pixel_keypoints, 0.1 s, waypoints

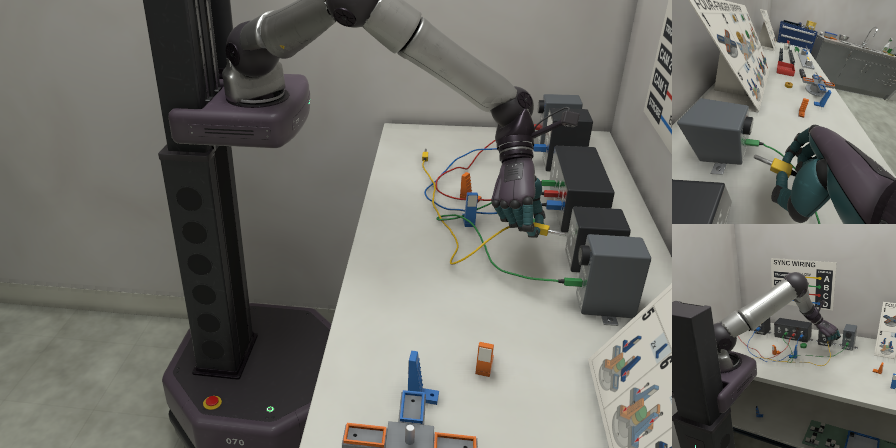R 361 17 1176, 37 88 31, -45 46 -76, 4, tips 18 33 107, 18 58 108, 7 45 63, -10 42 56, -22 41 51. Base. Camera 718, -3 -86 -51

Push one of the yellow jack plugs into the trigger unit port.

R680412524700493527699500530t502518490i504483488m500500500r501500500l501499501 B500500500
